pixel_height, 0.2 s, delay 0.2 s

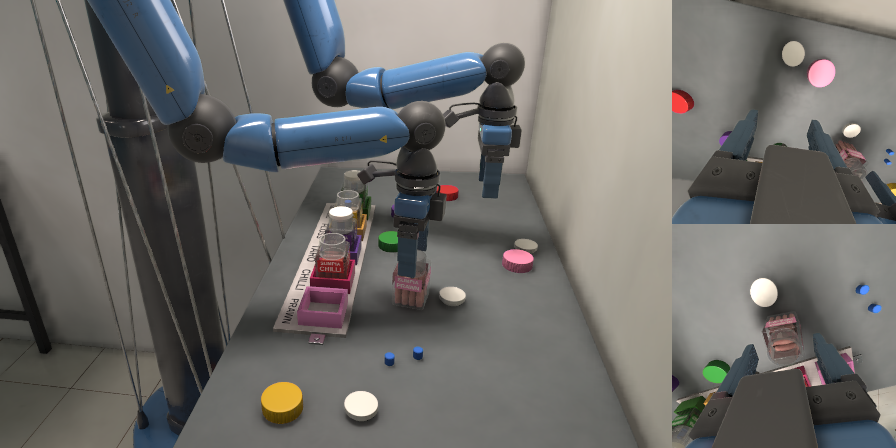R 119 451 764, 0 100 0, -34 0 -94, 80. L 287 399 946, 0 100 0, -16 0 -99, 72. Base. Camera 541, -1 45 89, 100 2 0

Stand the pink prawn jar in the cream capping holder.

R411274052500500500477 L487182142500500500500 B500500500
